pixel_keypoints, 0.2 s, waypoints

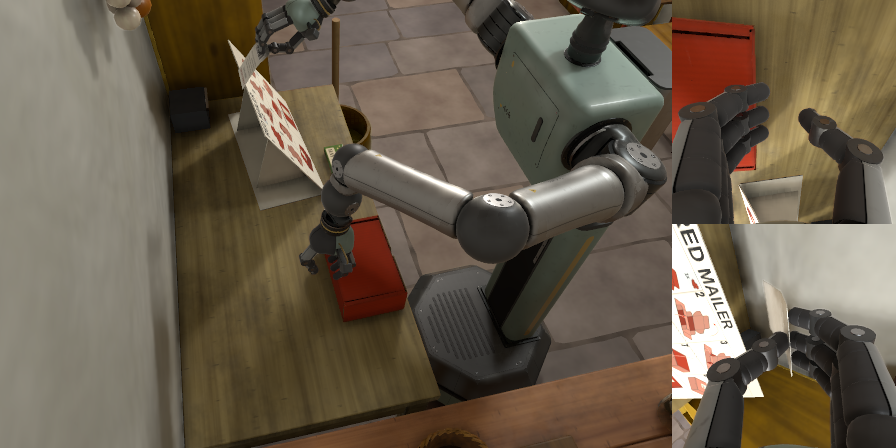R -161 -412 1206, -81 49 31, -53 -40 -75, 0, tips 0 -4 143, 23 13 146, 0 10 146, -23 13 146. L -25 95 1148, -15 63 76, -96 10 -27, 27, tips 0 23 145, 23 -22 146, 0 -22 146, -23 -22 147. Base. Camera 1961, 1 -61 -79

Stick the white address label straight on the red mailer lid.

R470188502433241504425229500t500506497i500500499m500490496r500500500 L495513501476565501499560502t500500500i500500501m500501500r500500500 B459531501
